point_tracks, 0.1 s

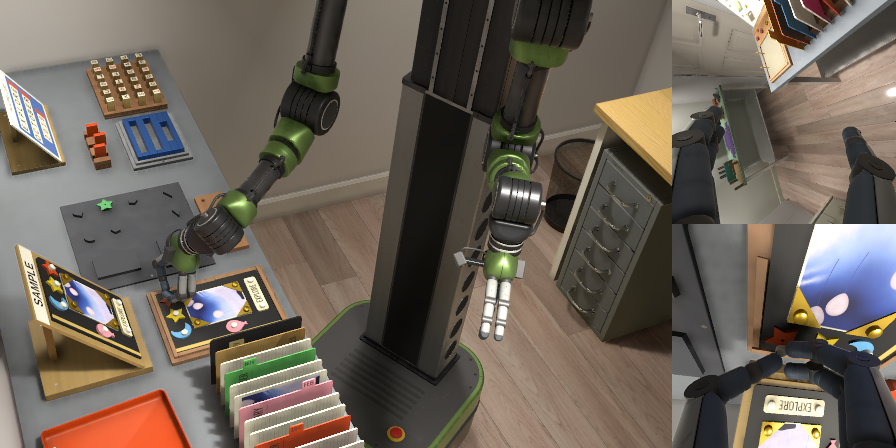R -359 151 1874, -37 80 47, 65 58 -48, 1, tips 0 -10 129, 12 10 131, -12 7 130. L 264 186 1532, -21 97 -11, 7 13 99, 126, tips 0 75 145, 12 -74 147, -12 -74 147. Base. Camera 1434, 8 -73 -68
0: (182.5, 249.5, 1.818)
1: (163.2, 290.9, 1.880)
2: (168.9, 297.1, 1.869)
3: (0.000, -0.010, 0.129)
4: (0.012, 0.010, 0.131)
5: (-0.012, 0.007, 0.130)
10: (499.8, 262.6, 1.546)
11: (483.1, 330.6, 1.605)
12: (491.3, 329.7, 1.460)
13: (0.000, 0.075, 0.145)
14: (0.012, -0.074, 0.147)
15: (-0.012, -0.074, 0.147)
base: (0.000, 0.000, 0.000)

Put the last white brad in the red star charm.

0: (182.5, 249.8, 1.819)
1: (163.5, 291.4, 1.879)
2: (168.8, 297.3, 1.870)
3: (0.000, -0.008, 0.128)
4: (0.012, 0.006, 0.129)
10: (499.8, 262.7, 1.546)
11: (483.0, 330.7, 1.605)
12: (491.3, 329.8, 1.460)
